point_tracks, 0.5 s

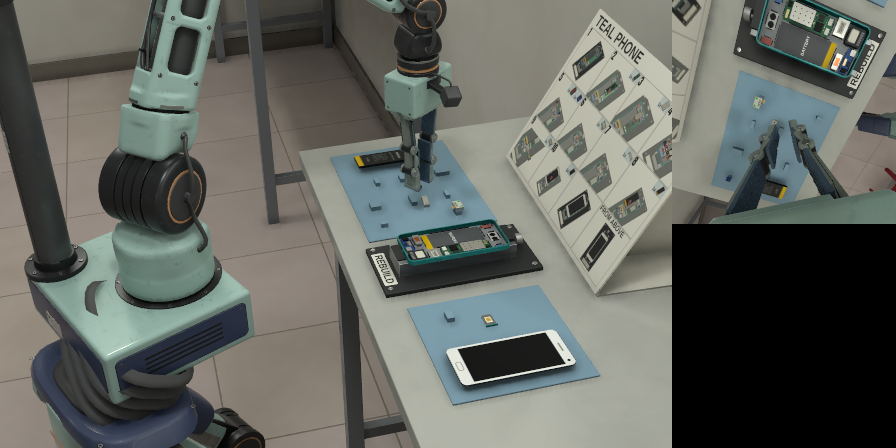R 134 -82 1570, 5 84 54, -67 43 -60, 21. Base. Camera 862, -5 -84 -54
0: (417.4, 104.9, 1.505)
1: (425.7, 167.1, 1.582)
2: (410.0, 177.3, 1.557)
base: (0.000, 0.000, 0.000)

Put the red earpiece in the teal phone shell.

0: (417.5, 103.6, 1.577)
1: (422.9, 162.0, 1.658)
2: (413.3, 173.4, 1.628)
